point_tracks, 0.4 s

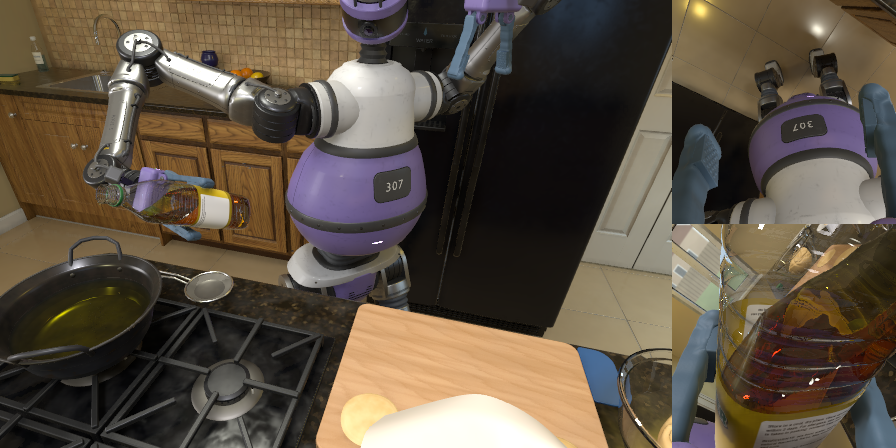R -243 -26 692, 90 29 -31, -28 96 10, 79. L 249 -266 679, -2 86 52, -87 24 -43, 100. Camera 1446, 2 -86 -51
0: (144.6, 189.6, 0.730)
1: (203.0, 180.5, 0.687)
2: (189.3, 234.9, 0.697)
10: (495.7, -13.1, 0.618)
11: (454.0, 70.8, 0.654)
12: (503.8, 65.8, 0.705)

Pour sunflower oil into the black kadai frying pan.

0: (167.5, 192.4, 0.702)
1: (235.9, 189.8, 0.681)
2: (211.4, 237.8, 0.659)
10: (495.9, -13.1, 0.618)
11: (454.2, 70.8, 0.654)
12: (503.9, 65.8, 0.705)
